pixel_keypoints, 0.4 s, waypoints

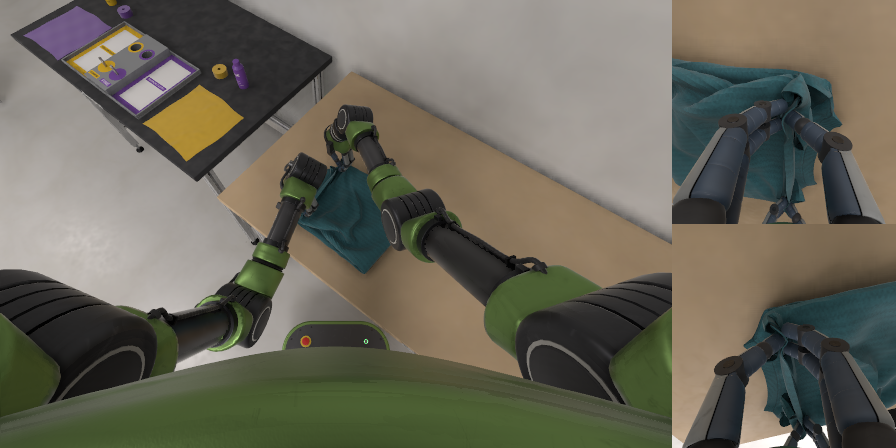R 18 -197 992, 11 48 87, 76 52 -38, 0, tips 0 -8 146, 12 6 148, -12 5 147. L -91 -46 925, 14 50 86, -76 -50 41, 0, tips 0 7 146, 12 -5 147, -12 -5 148. Base. Head 0 66. Camera 879, 0 -40 -91

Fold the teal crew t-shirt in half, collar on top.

R502368487507410482512413479t500526485i500479488m500480489 L458440488470476483474480480t500473484i500519489m500521488 B500500500
